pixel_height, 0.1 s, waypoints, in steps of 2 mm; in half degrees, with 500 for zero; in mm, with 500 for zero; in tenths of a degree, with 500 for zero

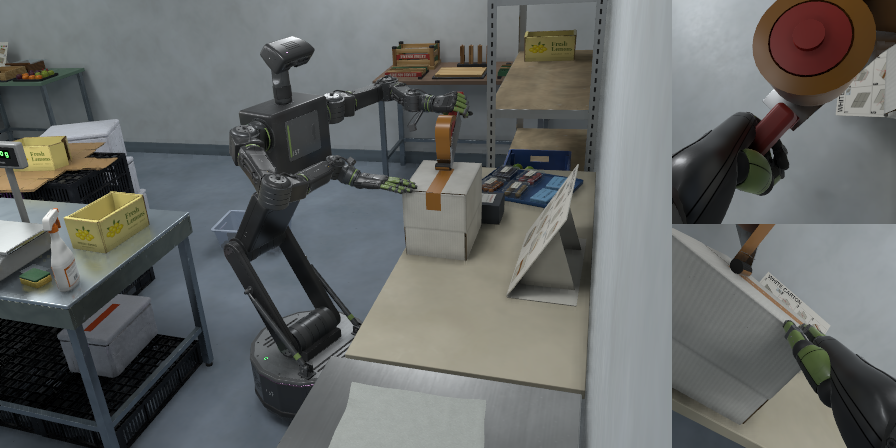R 101 871 1981, 44 89 -15, 84 -46 -29, 30, tips 56 104 74, 26 144 96, 5 154 101, -18 143 100, -40 123 85. L 411 676 2231, 90 43 -9, -17 54 83, 0, tips 10 -54 112, 21 -40 100, 6 -37 71, -9 -32 69, -19 -31 77. Base. Camera 1845, -4 42 90, 100 9 0

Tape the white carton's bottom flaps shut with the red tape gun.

R390205483502501503485t500500500i502496506m496489511r500502496l500500500 L470119580508501496500t503486492i500505497m500500499r499499498l502499498 B500500500
